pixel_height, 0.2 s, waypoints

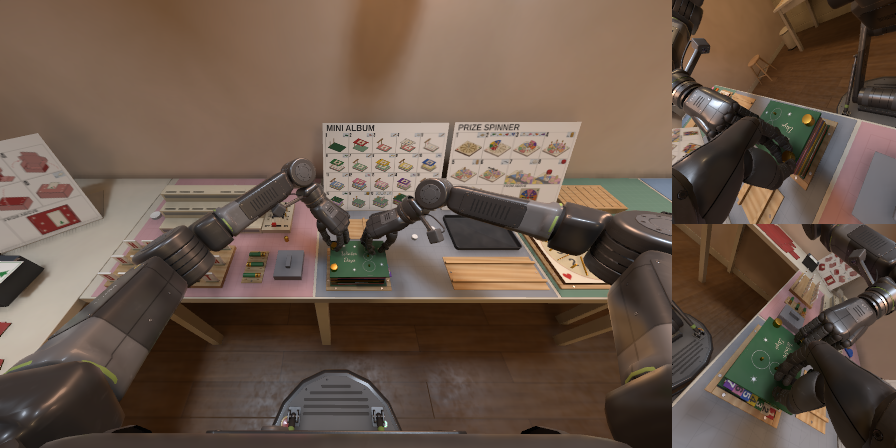R 115 526 367, 0 100 0, -100 0 0, 8, tips 16 36 124, 24 58 125, 6 59 125, -10 40 66, -22 39 59. L -11 525 388, 1 100 2, -85 0 52, 6, tips 20 -40 123, 24 -65 126, 4 -56 124, -10 -43 56, -22 -42 51. Base. Head 0 47. Camera 602, 0 75 66, 100 0 0

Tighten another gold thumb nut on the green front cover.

R376250070499500500503t498497501i499500500m499500500l500500500 L330244077498500501502t500502500i500498500m499498500r500500500l500500500 B500501500
